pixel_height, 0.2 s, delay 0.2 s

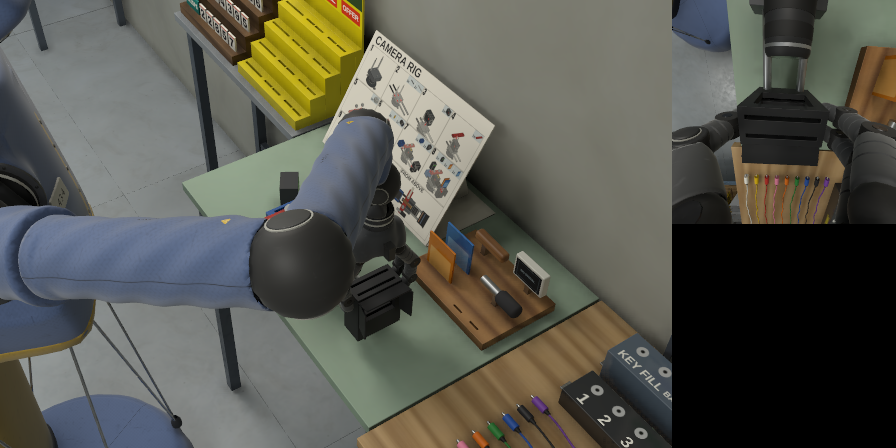R 59 1198 1052, 0 100 1, 84 -1 54, 90, tips 0 -58 176, 15 54 178, -15 54 178. Base. Camera 1342, -1 70 71, 100 1 0

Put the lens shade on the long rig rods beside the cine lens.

R370284145500500500485t500533496i500475497m500475497 B500500500
